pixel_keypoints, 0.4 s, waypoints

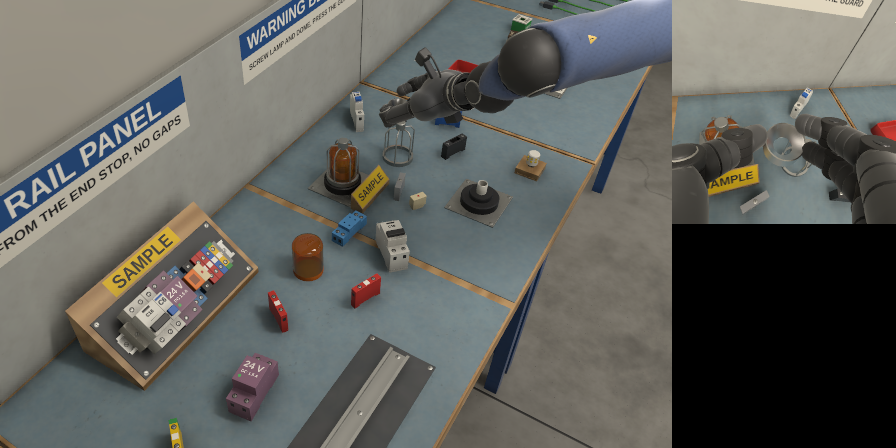R 119 -225 1232, -43 -8 90, 77 -55 32, 30, tips 0 -28 176, 15 20 176, -15 29 178. Base. Camera 903, 0 -71 -70

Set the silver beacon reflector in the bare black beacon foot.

R675373508622388504633372502t500506498i500500500m500489497 B500500500
